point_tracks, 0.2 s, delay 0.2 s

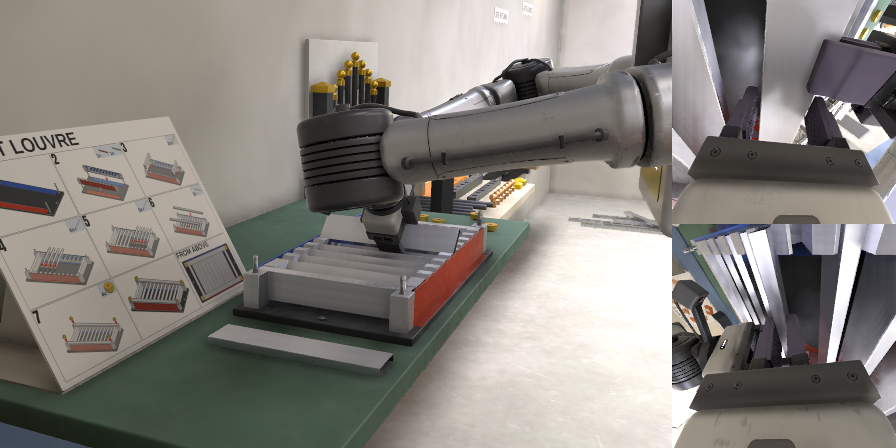R 65 -7 1252, -29 83 -47, 27 55 79, 11. L 103 16 1214, 27 55 79, 30 -83 47, 58. Base. Camera 365, 2 -97 -23
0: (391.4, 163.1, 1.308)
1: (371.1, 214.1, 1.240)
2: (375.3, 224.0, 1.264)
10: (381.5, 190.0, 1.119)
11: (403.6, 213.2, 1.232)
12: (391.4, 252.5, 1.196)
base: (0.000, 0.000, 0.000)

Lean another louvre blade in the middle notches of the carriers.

0: (391.4, 162.9, 1.309)
1: (371.5, 214.7, 1.242)
2: (375.0, 223.0, 1.262)
10: (380.9, 188.4, 1.116)
11: (403.4, 210.1, 1.231)
12: (390.3, 252.6, 1.192)
